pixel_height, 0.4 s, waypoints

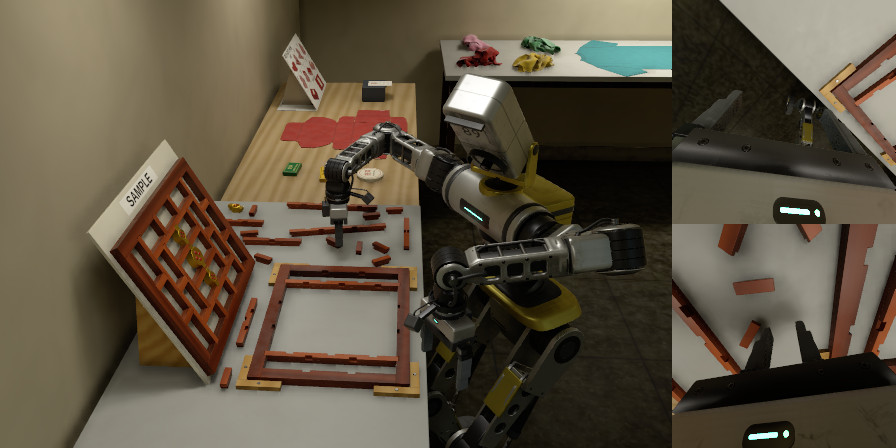R -11 969 1697, 0 100 -1, 2 -1 -100, 33. L 184 849 1011, 0 100 0, -42 0 91, 110. Base. Camera 1028, -1 48 88, 100 2 0

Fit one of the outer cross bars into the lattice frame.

R336218048502490500500 L443362179500500500500 B500500500
